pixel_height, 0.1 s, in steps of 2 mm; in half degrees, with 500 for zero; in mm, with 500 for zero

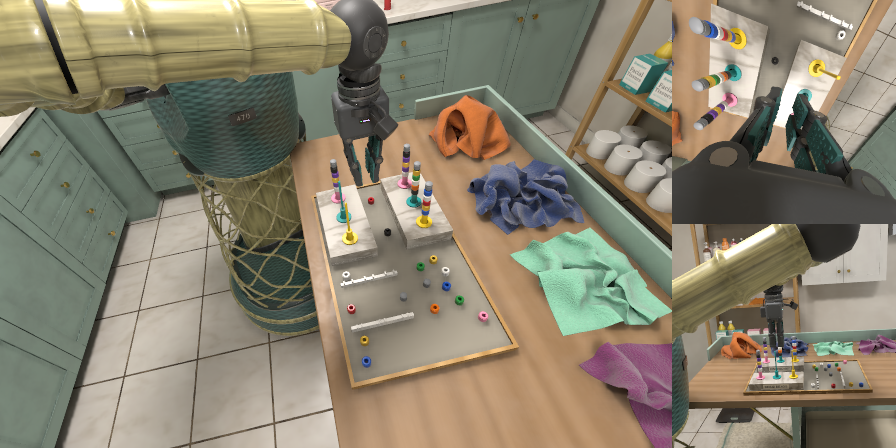R 8 402 486, 0 100 0, -98 0 -22, 18. Camera 1383, -8 75 66, 99 11 0

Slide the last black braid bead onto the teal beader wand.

R378191474499502499500
